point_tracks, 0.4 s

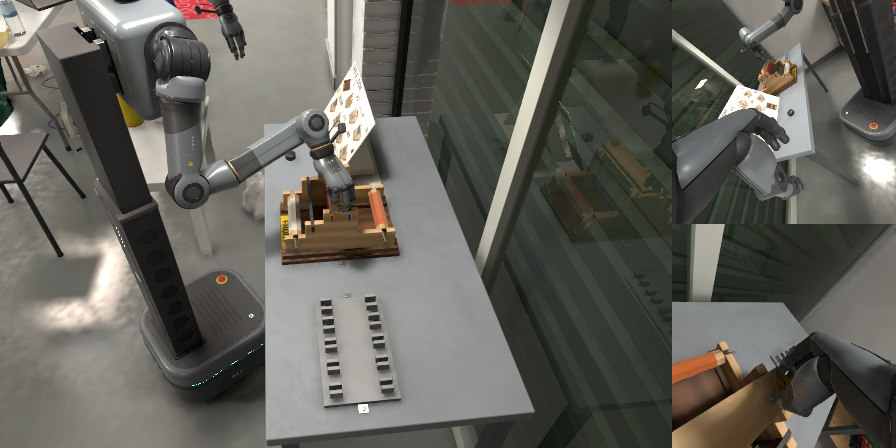R 14 -61 1340, 2 71 70, 55 58 -60, 21, tips 17 27 124, 25 64 124, 6 65 125, -14 43 57. L -384 -655 1895, 11 72 68, -49 -55 67, 52, tips 17 -12 124, 27 -81 125, 6 -81 125, -13 -40 66. Base. Camera 1105, 0 -71 -70
0: (339.8, 165.1, 1.255)
1: (336.1, 196.1, 1.352)
2: (344.4, 204.5, 1.328)
3: (0.017, 0.027, 0.124)
4: (0.025, 0.064, 0.124)
5: (0.006, 0.065, 0.125)
6: (-0.014, 0.043, 0.057)
10: (226.3, 19.9, 1.814)
11: (231.2, 48.4, 1.920)
12: (238.0, 54.4, 1.871)
13: (0.017, -0.012, 0.124)
14: (0.027, -0.081, 0.125)
15: (0.006, -0.081, 0.125)
16: (-0.013, -0.040, 0.066)
base: (0.000, 0.000, 0.000)

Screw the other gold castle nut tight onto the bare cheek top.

0: (340.2, 165.0, 1.257)
1: (337.5, 195.1, 1.356)
2: (342.6, 205.7, 1.326)
3: (0.016, 0.025, 0.124)
4: (0.025, 0.066, 0.125)
5: (0.006, 0.068, 0.125)
6: (-0.014, 0.043, 0.056)
10: (226.3, 19.8, 1.813)
11: (231.2, 48.3, 1.919)
12: (237.9, 54.4, 1.871)
13: (0.017, -0.013, 0.124)
